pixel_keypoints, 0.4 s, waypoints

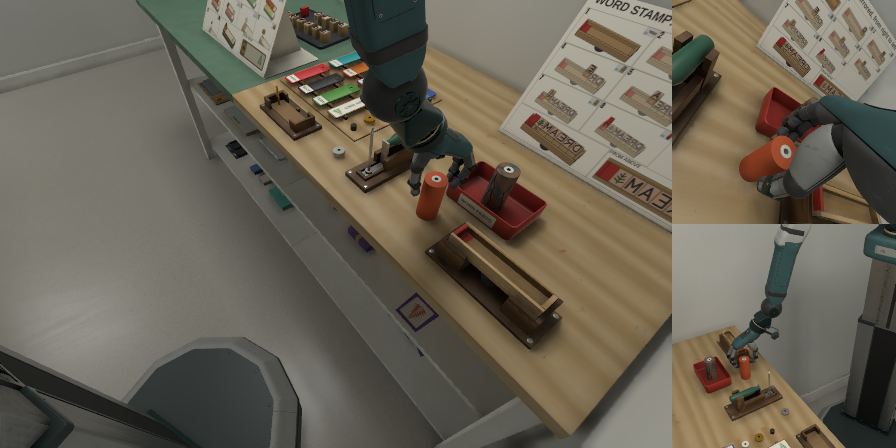R 171 -70 600, 0 63 78, 94 -26 20, 56, tips 15 11 124, 24 83 125, 7 82 125. Base. Camera 502, -1 -63 -78

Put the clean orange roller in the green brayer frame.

R614355504579448505613434501t500505500i500492500m500492500 B500500500
